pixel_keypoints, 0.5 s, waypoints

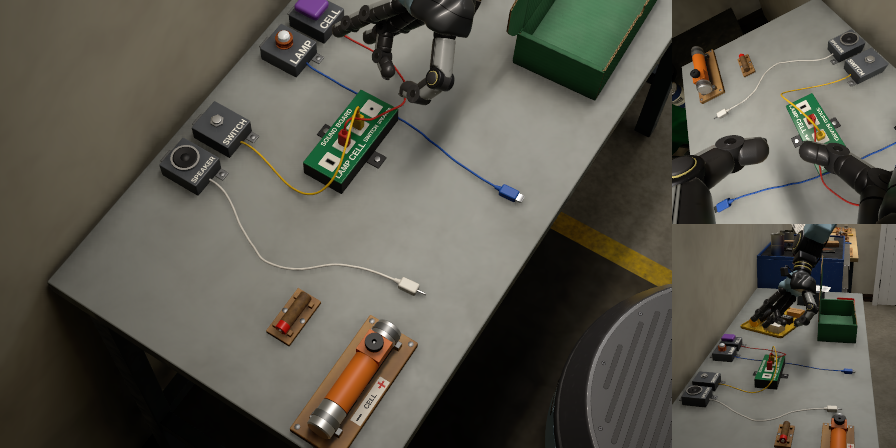R 83 -196 1576, -44 79 43, -49 -61 63, 30, tips 0 -27 158, 30 124 157, 0 26 160, -30 125 157. Camera 1456, -3 -48 -88

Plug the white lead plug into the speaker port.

R592280466572398485570368486t500500501i500501500m500500500r500500500
